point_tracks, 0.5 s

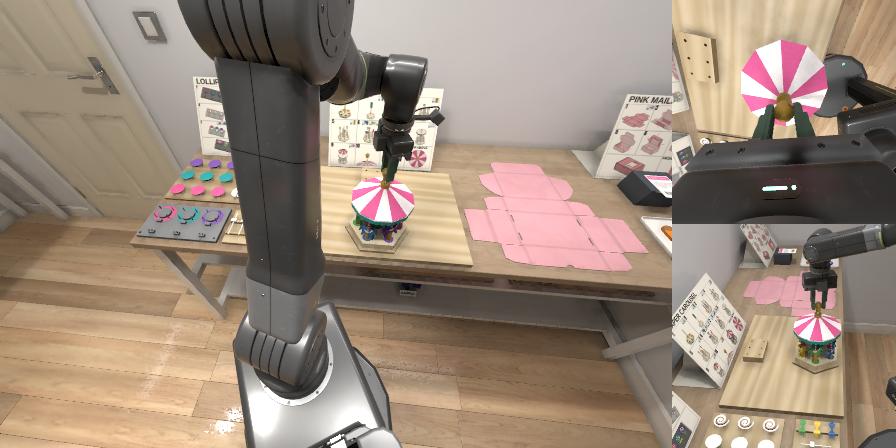R 132 -133 667, 0 64 77, 19 76 -63, 27. Camera 685, 0 -64 -77
0: (395.0, 128.3, 0.574)
1: (383.8, 165.7, 0.681)
2: (389.5, 177.2, 0.652)

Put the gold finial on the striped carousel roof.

0: (394.2, 131.5, 0.580)
1: (383.6, 168.7, 0.686)
2: (388.6, 179.0, 0.659)
